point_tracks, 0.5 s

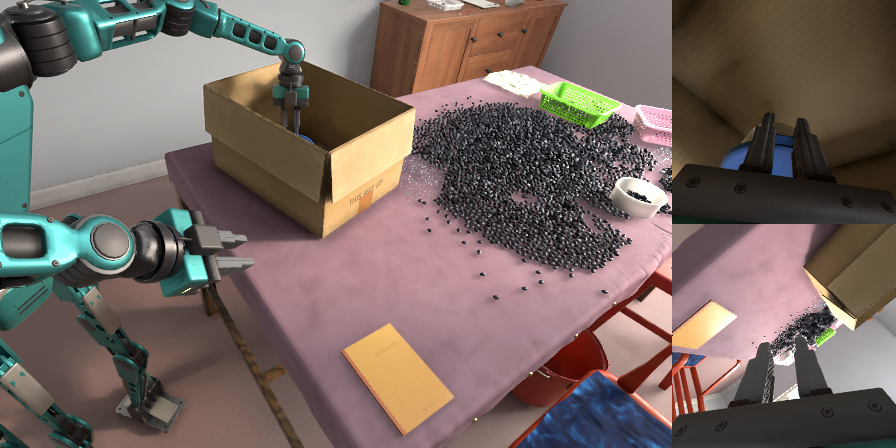R -140 42 572, 47 8 88, -36 -89 27, 26. L -130 -265 1137, -6 89 46, 100 2 10, 22. Camera 688, 8 -74 -66
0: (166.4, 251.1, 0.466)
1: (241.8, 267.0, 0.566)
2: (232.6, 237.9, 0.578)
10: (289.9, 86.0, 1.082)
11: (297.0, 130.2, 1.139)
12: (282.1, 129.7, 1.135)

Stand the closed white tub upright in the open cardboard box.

0: (166.5, 251.3, 0.467)
1: (241.9, 267.1, 0.566)
2: (232.6, 238.0, 0.578)
10: (289.9, 105.1, 1.118)
11: (295.6, 146.9, 1.175)
12: (283.8, 146.6, 1.172)
